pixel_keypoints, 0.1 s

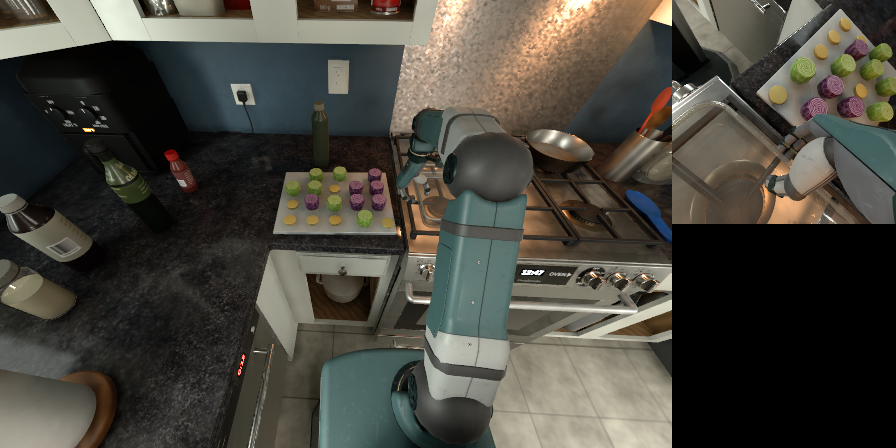R 268 -92 798, 60 53 59, -80 36 49, 30, tips 15 24 124, 24 70 125, 7 69 125. Base. Head 0 50. Camera 1539, 0 -64 -77

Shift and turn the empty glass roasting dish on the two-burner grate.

R565420503588453506575461500t500504500i500496500m500496500 B500500500
